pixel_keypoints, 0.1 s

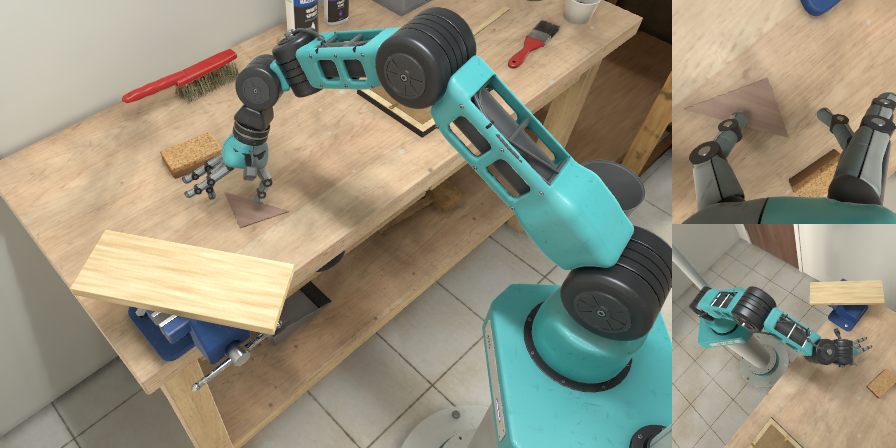R -184 -53 1052, -30 76 57, -92 -8 -38, 70, tips 0 -45 122, 19 84 111, 0 39 123, -19 86 109. Camera 1721, 0 -63 -78

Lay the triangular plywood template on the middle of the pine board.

R410374494425451506376460495t500500499i500503497m500504500r500501499
